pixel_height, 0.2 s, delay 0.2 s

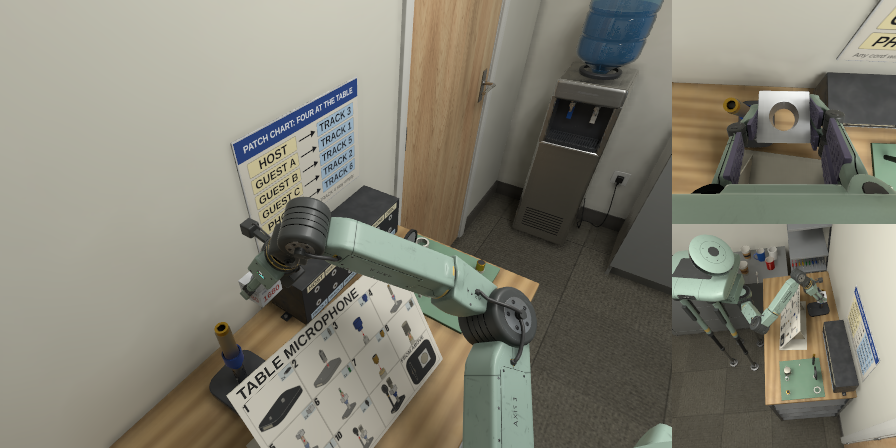R -180 556 505, -47 81 34, 59 0 81, 55. Base. Camera 828, -4 64 77, 100 6 0

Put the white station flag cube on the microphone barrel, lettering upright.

R219307261500496500490 B500500500
